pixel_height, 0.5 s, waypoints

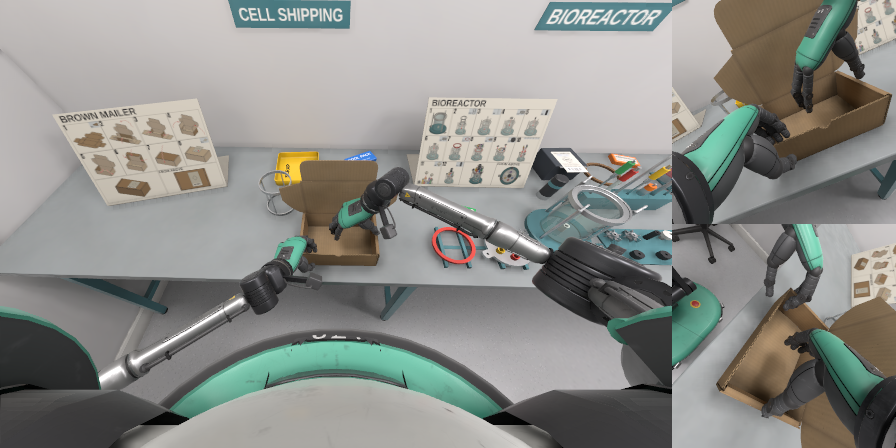R 58 555 345, 21 97 9, -98 21 2, 96, tips 15 -12 123, 21 106 124, 4 107 125, -12 107 122, -28 103 103. L -67 569 278, 32 92 23, 0 24 -97, 28, tips 15 -25 124, 21 -68 126, 4 -68 125, -12 -70 122, -30 -70 109. Base. Head 0 54. Camera 640, 0 82 57, 100 0 0

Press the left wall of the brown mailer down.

R355233085t500500500i500500500m500500500r500500500l500501499 L311257066498500499499t500500500i500499500m500500500r495511498l510493499 B500500500
